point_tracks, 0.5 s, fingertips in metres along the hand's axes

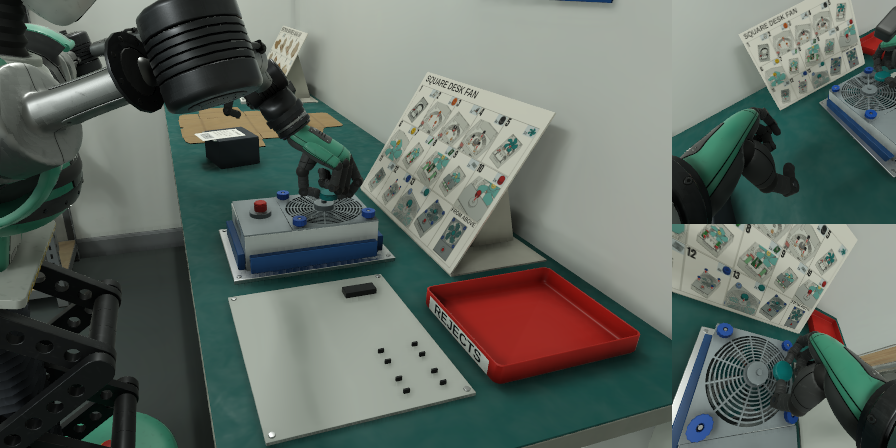R -12 -40 899, -2 91 42, 99 6 -8, 15, tips 17 25 106, 18 67 108, 6 44 67, -9 41 60, -21 40 54. L -176 -221 1110, 5 99 13, -98 7 -21, 31, tips 16 -15 107, 16 -78 107, 6 -43 74, -10 -40 66, -22 -39 59. Base. Camera 433, 2 -91 -42
0: (329.0, 131.1, 0.849)
1: (317.6, 199.2, 0.901)
2: (337.9, 200.4, 0.898)
3 thumb: (0.017, 0.025, 0.106)
4 index: (0.018, 0.067, 0.108)
5 middle: (0.006, 0.044, 0.067)
6 ring: (-0.009, 0.041, 0.060)
7 little: (-0.021, 0.040, 0.054)
10: (248.2, 60.2, 1.095)
11: (240.0, 118.9, 1.105)
12: (264.1, 118.2, 1.115)
13 thumb: (0.016, -0.015, 0.107)
14 index: (0.016, -0.078, 0.107)
15 middle: (0.006, -0.043, 0.074)
16 ring: (-0.010, -0.040, 0.066)
17 little: (-0.022, -0.039, 0.059)
base: (0.000, 0.000, 0.000)

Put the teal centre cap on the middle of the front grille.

0: (323.2, 130.6, 0.879)
1: (313.4, 196.8, 0.929)
2: (331.3, 197.0, 0.930)
3 thumb: (0.017, 0.026, 0.105)
4 index: (0.018, 0.062, 0.106)
5 middle: (0.006, 0.045, 0.065)
6 ring: (-0.011, 0.042, 0.057)
7 little: (-0.021, 0.041, 0.052)
10: (248.3, 60.2, 1.095)
11: (240.1, 118.9, 1.105)
12: (264.1, 118.1, 1.115)
13 thumb: (0.015, -0.015, 0.107)
17 little: (-0.021, -0.039, 0.060)
